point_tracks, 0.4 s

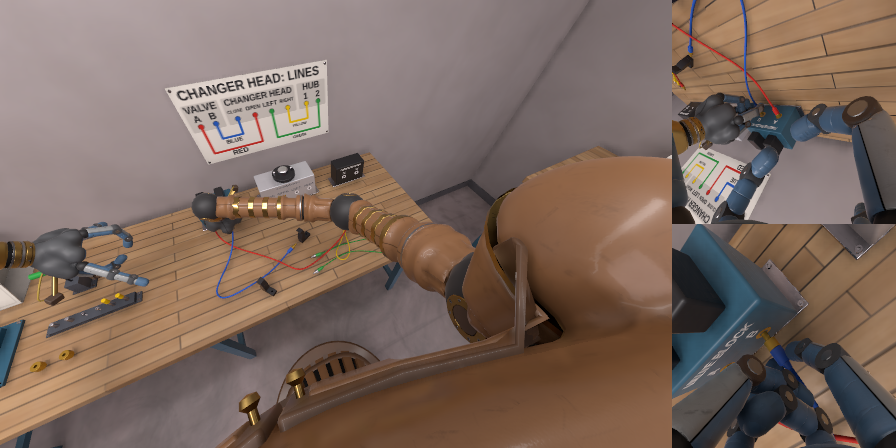R -440 -12 933, -22 13 97, 38 92 -4, 0, tips 0 25 139, 14 2 181, 0 -22 98, -15 1 181. L -623 81 673, 39 7 92, -51 85 15, 26, tips 0 23 163, 146 0 157, 0 -23 163, -146 0 158. Base. Camera 808, 0 -58 -81
0: (221.7, 215.2, 0.817)
1: (228.6, 217.8, 0.934)
2: (230.4, 222.2, 0.933)
3: (0.000, 0.025, 0.139)
4: (0.014, 0.002, 0.181)
5: (0.000, -0.022, 0.098)
6: (-0.015, 0.001, 0.181)
10: (68.2, 252.0, 0.563)
11: (124.7, 256.4, 0.677)
12: (130.4, 243.7, 0.670)
13: (0.000, 0.023, 0.163)
14: (0.146, 0.000, 0.157)
15: (0.000, -0.023, 0.163)
16: (-0.146, 0.000, 0.158)
base: (0.000, 0.000, 0.000)

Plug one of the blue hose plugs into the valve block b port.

0: (221.4, 213.9, 0.819)
1: (228.3, 216.6, 0.935)
2: (230.1, 221.0, 0.934)
3: (0.000, 0.034, 0.123)
4: (0.005, 0.000, 0.177)
5: (0.000, -0.023, 0.104)
6: (-0.006, -0.001, 0.177)
10: (68.4, 251.9, 0.564)
11: (124.8, 256.4, 0.677)
12: (130.5, 243.6, 0.670)
13: (0.000, 0.024, 0.163)
15: (0.000, -0.023, 0.162)
16: (-0.145, 0.000, 0.157)
